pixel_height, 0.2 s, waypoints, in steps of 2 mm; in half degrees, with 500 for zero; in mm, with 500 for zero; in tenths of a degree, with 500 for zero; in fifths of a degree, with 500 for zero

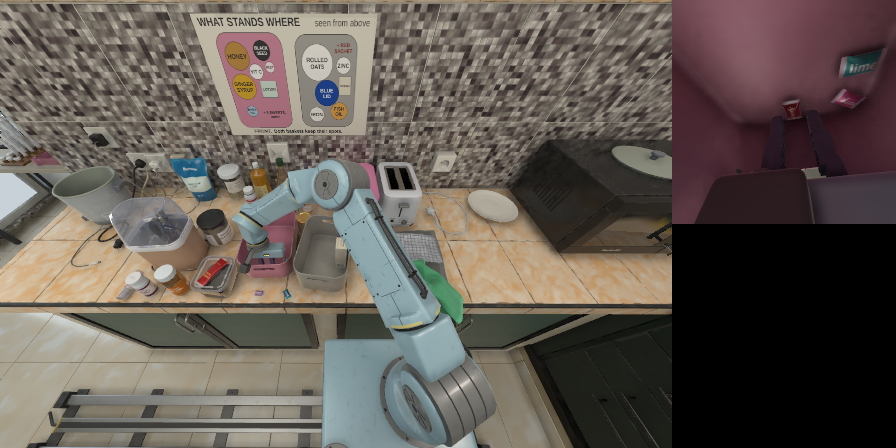R -244 668 399, 1 98 -21, 100 0 3, 23. Base. Head 0 49. Camera 1558, 0 75 66, 100 0 0

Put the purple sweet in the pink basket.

R261259461501500500519 B500501500
